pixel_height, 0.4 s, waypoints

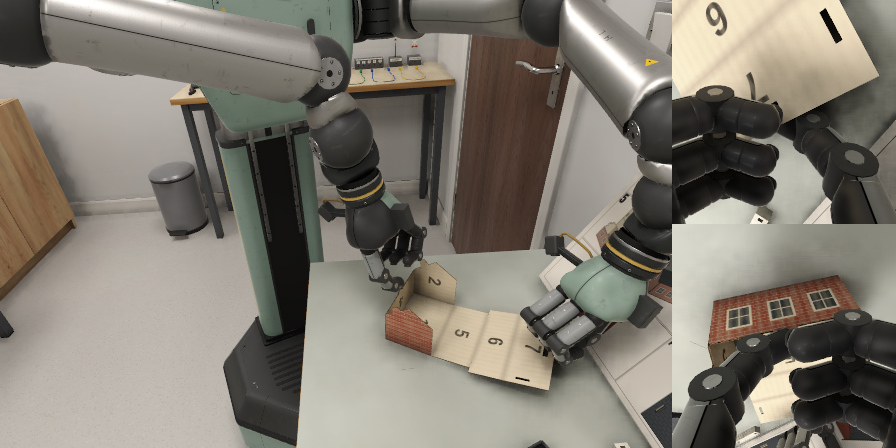R 62 397 462, 29 96 -3, 54 -14 83, 0, tips 0 0 145, 23 11 108, 0 11 108, -23 11 108. L 258 449 358, -36 93 -7, 88 36 30, 0, tips 0 -1 145, 23 -11 108, 0 -11 108, -23 -11 108. Base. Camera 470, -4 54 84, 100 7 0

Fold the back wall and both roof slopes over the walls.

R395282067500500501503t500491504i500500500m500500500r500500500 L540320071513481529500t500501501i500500500m500499501r500500500 B500500500
